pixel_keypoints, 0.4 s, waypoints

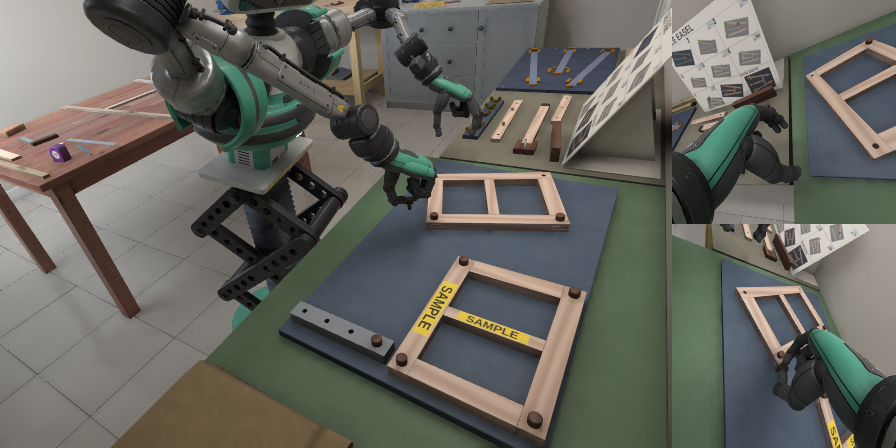R 145 -39 802, 12 82 56, 94 -28 21, 4, tips 18 33 106, 18 59 108, 7 45 63, -10 43 56, -22 42 51. L 297 -231 1023, 10 91 41, -97 0 25, 64, tips 15 -7 124, 24 -86 125, 7 -86 125, -10 -41 66, -21 -39 60. Base. Camera 519, -13 -82 -56

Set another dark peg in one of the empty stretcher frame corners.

R595336639591416630599413628t500505498i502492496m500500500r500500500l500500500 L619284499601361498634358500t501500500i500500500m500500500r500500500l500500499 B500500500
